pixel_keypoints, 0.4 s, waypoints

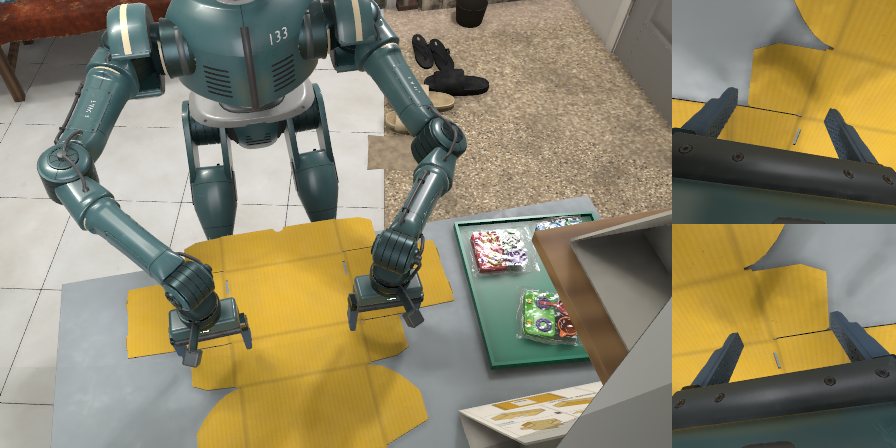R -213 223 1144, 6 61 79, -98 20 -8, 101. L 84 174 1176, -5 63 78, -98 13 -16, 100. Base. Camera 1824, -1 -62 -79

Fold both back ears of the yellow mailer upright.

R362641513410679512345699513 L549591515512652514573637514 B500500500
